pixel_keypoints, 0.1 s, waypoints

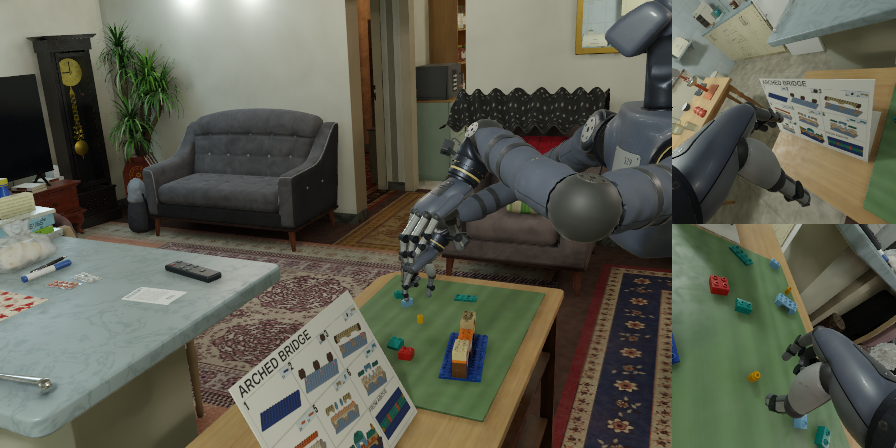R 225 195 1766, 2 96 28, -92 13 -37, 34, tips 15 13 124, 15 81 125, 6 44 74, -10 40 66, -22 39 60. L 178 48 1181, 6 96 29, 92 -16 34, 96, tips 15 12 123, 21 -106 124, 4 -106 125, -13 -107 122, -28 -104 102. Base. Camera 792, -6 -96 -29

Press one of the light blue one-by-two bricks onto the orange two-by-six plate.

R573538541579595540566600538t500499500i500499500m501500500r500500500l500500499 L594443499622529500567546500 B500500500
